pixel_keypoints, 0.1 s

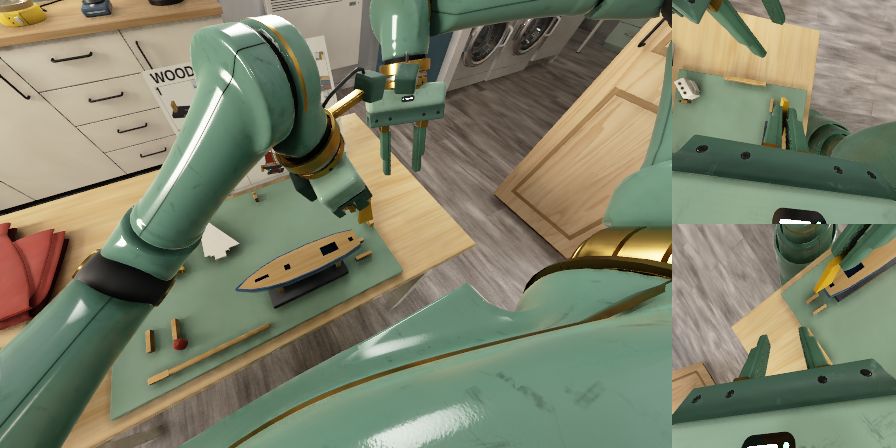R 117 -105 400, 13 84 53, -99 12 5, 41. L 34 -39 346, 44 31 84, 39 78 -49, 7. Base. Camera 488, 0 -53 -84

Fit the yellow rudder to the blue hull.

R588294472595407503562413501 L489446651524497620518484607 B500500500
